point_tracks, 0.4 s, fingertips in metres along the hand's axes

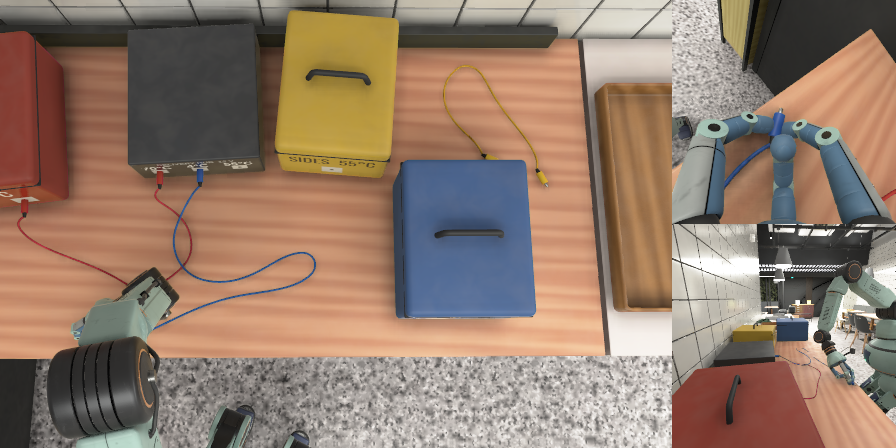R -499 230 1154, -70 42 58, -44 -89 12, 14, tips 0 -21 139, 2 2 143, 18 -11 96. Base. Camera 1192, 2 -18 -98
0: (114.6, 318.1, 1.084)
1: (89.6, 345.3, 1.152)
2: (83.0, 329.7, 1.156)
3 thumb: (0.000, -0.021, 0.139)
4 index: (0.002, 0.002, 0.143)
5 middle: (0.018, -0.011, 0.096)
base: (0.000, 0.000, 0.000)

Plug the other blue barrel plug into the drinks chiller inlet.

0: (115.1, 316.9, 1.082)
1: (90.2, 344.3, 1.150)
2: (83.5, 328.5, 1.154)
3 thumb: (0.000, -0.018, 0.137)
4 index: (-0.002, -0.007, 0.139)
5 middle: (0.018, -0.011, 0.095)
